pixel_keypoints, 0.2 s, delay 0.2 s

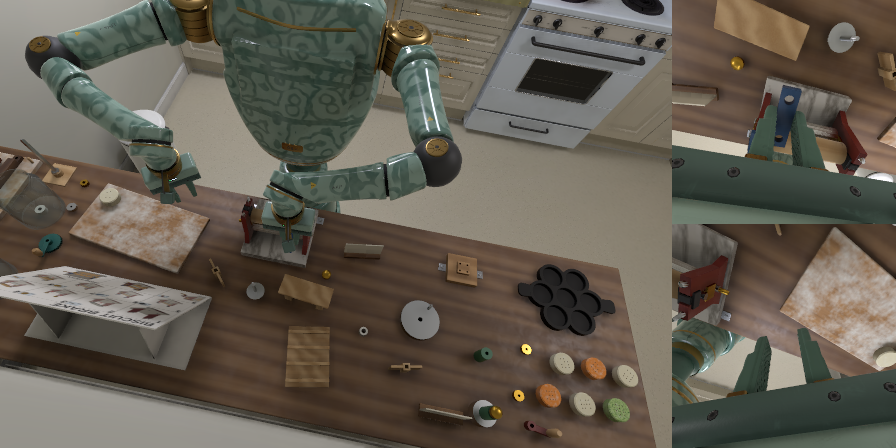R -377 -75 919, -6 41 91, -90 38 -23, 30. L -111 35 905, -7 48 87, -99 -17 2, 17. Base. Camera 1014, 8 -48 -87

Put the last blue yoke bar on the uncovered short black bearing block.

R332415500359449500339459500 L419441520421481518428483518
